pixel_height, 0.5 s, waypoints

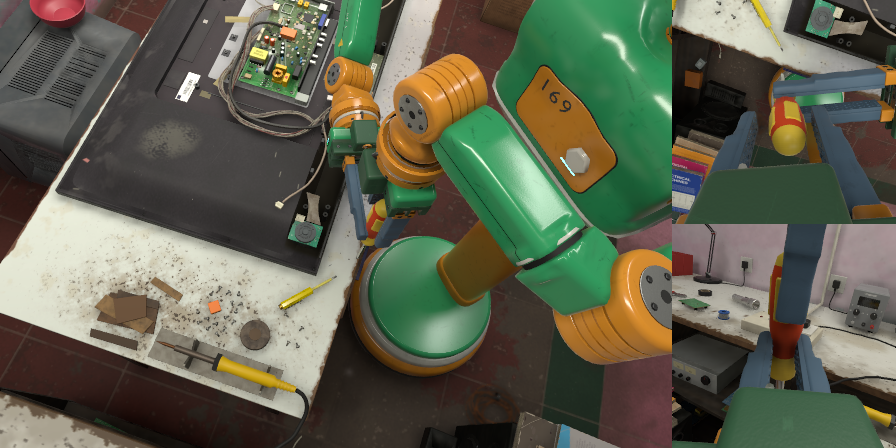R 111 576 239, 12 -1 -99, -99 -6 -12, 17. L 112 533 236, 0 100 1, -12 -1 99, 44. Camera 771, 10 92 39, 99 -11 0

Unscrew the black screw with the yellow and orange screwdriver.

R372228196501500492483 L379217236499500499495
